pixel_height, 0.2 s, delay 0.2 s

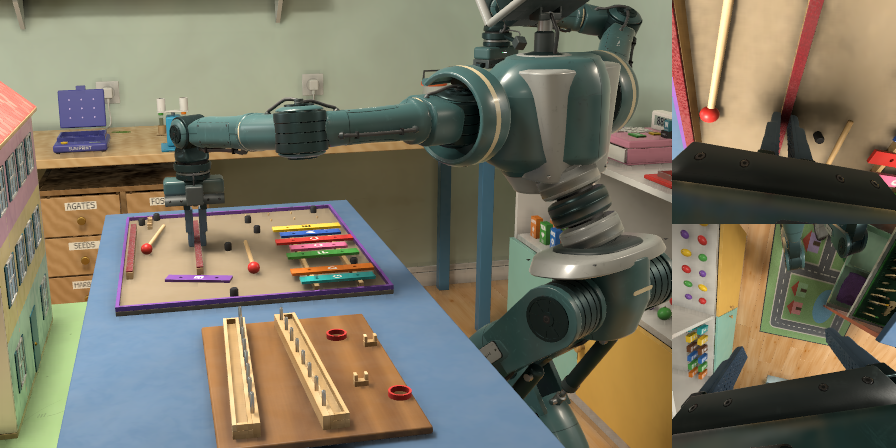R 373 277 2125, 0 100 0, -75 0 -66, 110. L -275 477 1651, 0 100 0, 98 0 18, 11. Base. Camera 505, 0 26 96, 100 2 0

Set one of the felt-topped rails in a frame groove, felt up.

R494097228 L196220066500500500489 B500500500
